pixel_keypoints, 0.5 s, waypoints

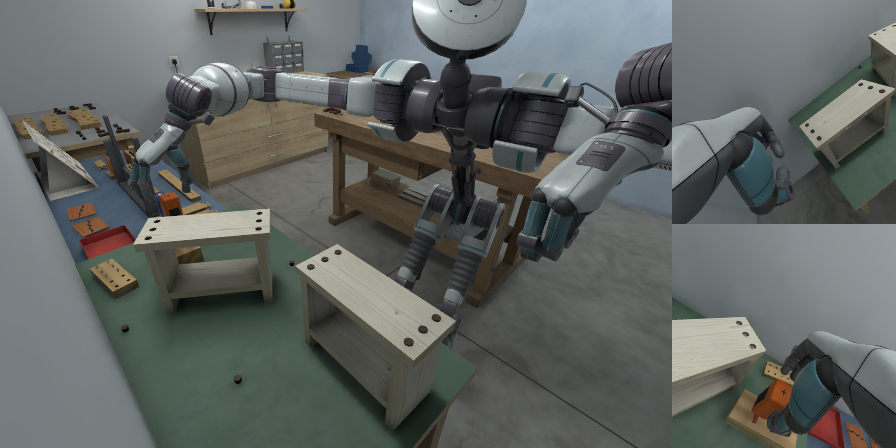R -440 -85 902, 0 84 54, -75 35 -56, 67, tips 22 13 154, 30 100 155, 6 100 155. L 292 41 482, 0 85 53, 81 -31 49, 6, tips 24 -39 133, 26 -78 136, 9 -54 93. Base. Camera 646, 0 -85 -53

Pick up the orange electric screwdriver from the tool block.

R327421540353476534324490541t500503500i500500500m500499499 L738424500710538498702547503t500500500i499500500m500500500 B500500500
